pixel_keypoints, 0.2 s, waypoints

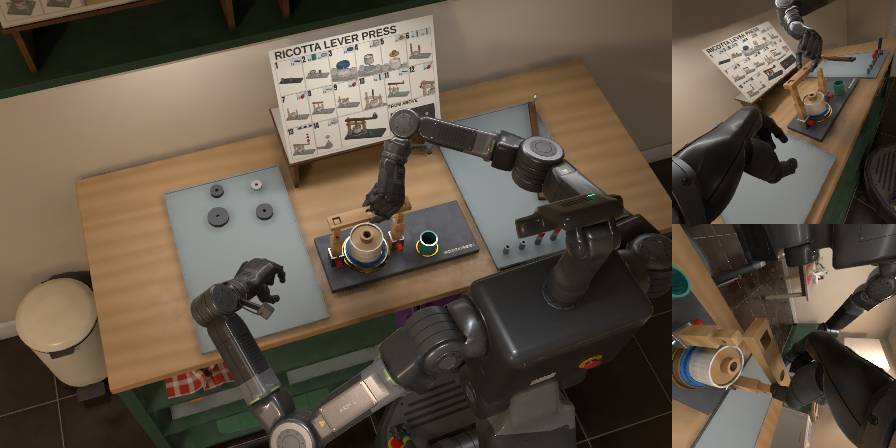R 82 -28 1757, -62 57 54, 33 81 -48, 17, tips 16 24 124, 15 67 126, 7 45 63, -10 43 56, -22 42 51. L -128 143 1668, 35 38 86, -30 91 -29, 16, tips 15 -25 124, 15 -68 126, 6 -43 74, -10 -40 66, -22 -39 59. Base. Camera 1708, 1 -51 -86

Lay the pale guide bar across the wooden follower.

R567437503532477501535488505t501514497i502485496m500500500r499500500l501499501 L418568500439603501443585499t500500500i500501500m500500500r500500500l500500500 B500500500
